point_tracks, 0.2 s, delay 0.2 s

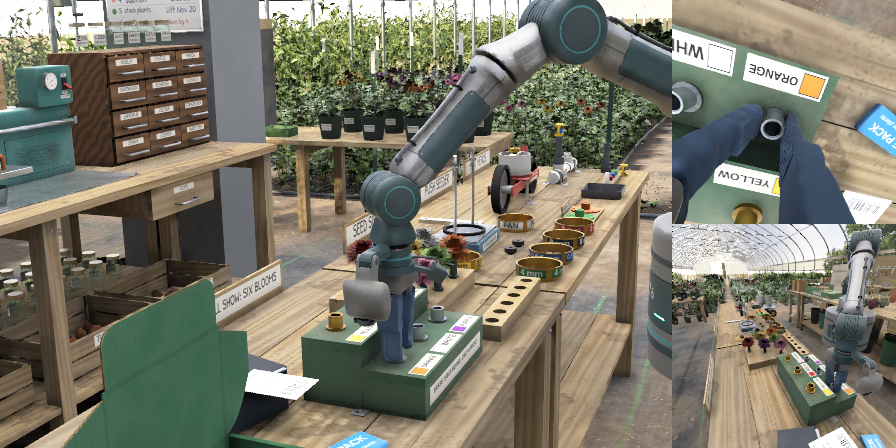R 91 201 1408, 3 97 24, -43 23 -87, 26. Base. Camera 613, -3 -97 -23
0: (390.8, 277.4, 1.379)
1: (397.6, 345.0, 1.428)
2: (386.7, 355.2, 1.388)
base: (0.000, 0.000, 0.000)

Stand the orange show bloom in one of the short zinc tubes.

0: (390.4, 278.1, 1.380)
1: (398.3, 344.5, 1.433)
2: (385.0, 356.9, 1.384)
